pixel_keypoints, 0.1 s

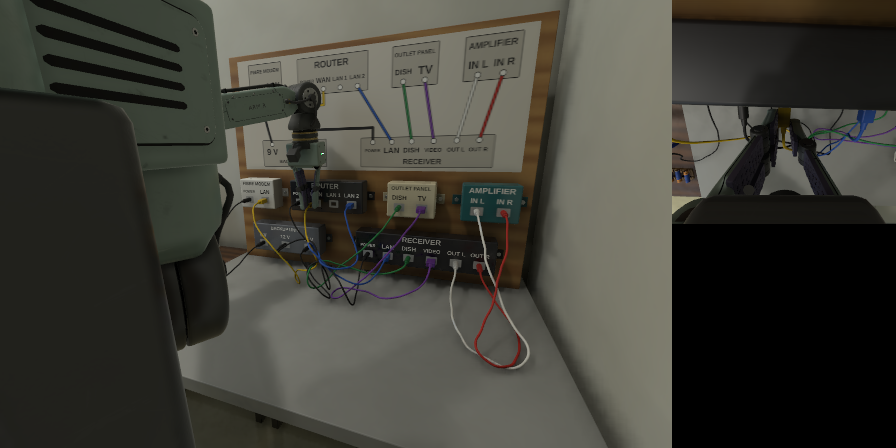R -67 -60 786, 5 94 33, 94 6 -32, 14. Base. Camera 1130, -2 -97 -25

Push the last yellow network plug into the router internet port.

R471394506471463505478464509 B500500500
